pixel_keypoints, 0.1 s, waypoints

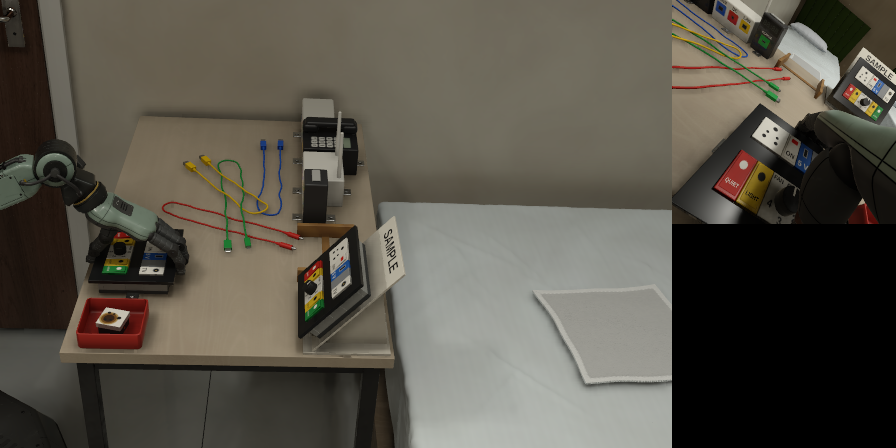R -386 73 1645, -7 82 57, 100 3 7, 115, tips 20 -30 137, 27 146 135, 5 142 138, -16 144 134. Base. Camera 1013, 6 -83 -55

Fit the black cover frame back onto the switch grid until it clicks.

R299489506269563505339565505t500506503i500489506m500497501r500497502 B500500500
